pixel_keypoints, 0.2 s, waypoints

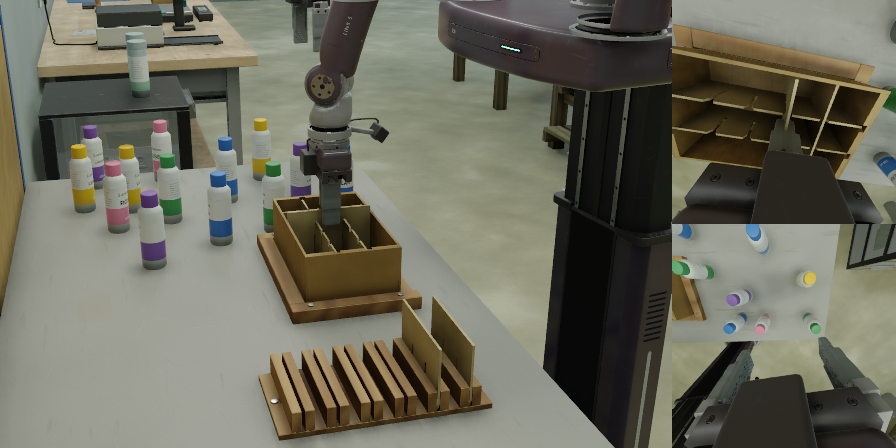R -52 -365 1782, 0 93 37, -40 -34 85, 94. L -10 -13 1459, 0 93 37, -25 -36 90, 2. Base. Camera 625, 0 -93 -37

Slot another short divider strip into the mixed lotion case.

R472140500 L494395503492496502495502505 B500500500
